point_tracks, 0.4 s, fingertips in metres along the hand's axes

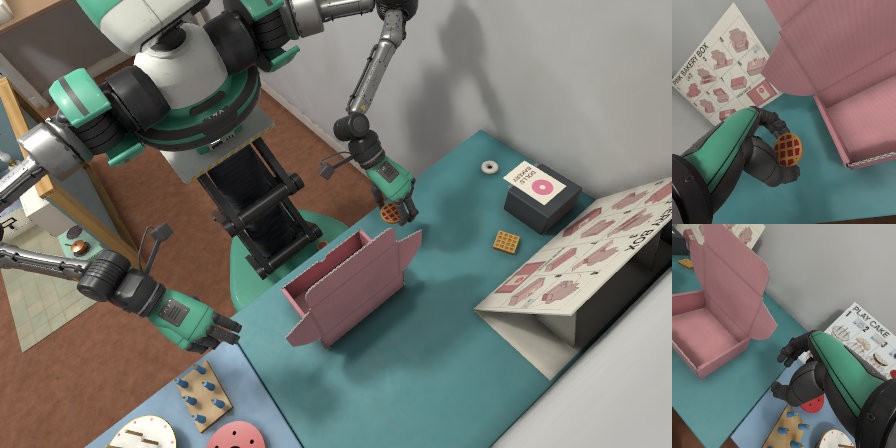R -205 188 761, 31 44 84, 82 33 -47, 32, tips 15 24 124, 23 70 125, 6 70 126, -10 40 66, -21 39 60. L 131 -26 941, 19 56 81, -71 -49 50, 50, tips 15 -12 124, 24 -76 125, 7 -77 125, -10 -42 56, -22 -41 51. Camera 1633, -17 -55 -82
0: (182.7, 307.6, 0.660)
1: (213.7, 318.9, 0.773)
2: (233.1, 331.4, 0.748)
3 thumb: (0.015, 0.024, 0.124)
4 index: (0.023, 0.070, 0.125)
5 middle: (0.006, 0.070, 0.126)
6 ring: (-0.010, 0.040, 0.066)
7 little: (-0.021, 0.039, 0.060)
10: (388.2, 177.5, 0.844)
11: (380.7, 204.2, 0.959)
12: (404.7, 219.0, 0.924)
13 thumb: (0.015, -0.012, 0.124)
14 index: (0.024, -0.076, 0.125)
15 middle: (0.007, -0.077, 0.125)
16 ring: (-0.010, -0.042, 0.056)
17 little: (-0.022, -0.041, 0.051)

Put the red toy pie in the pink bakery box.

0: (182.6, 307.7, 0.660)
1: (213.6, 318.9, 0.773)
2: (233.1, 331.4, 0.749)
3 thumb: (0.014, 0.024, 0.124)
7 little: (-0.021, 0.039, 0.059)
10: (343.8, 218.1, 0.805)
11: (344.3, 242.3, 0.916)
12: (361.4, 256.8, 0.887)
13 thumb: (0.016, -0.020, 0.124)
14 index: (0.023, -0.071, 0.124)
15 middle: (0.007, -0.073, 0.125)
16 ring: (-0.010, -0.043, 0.057)
17 little: (-0.021, -0.041, 0.052)
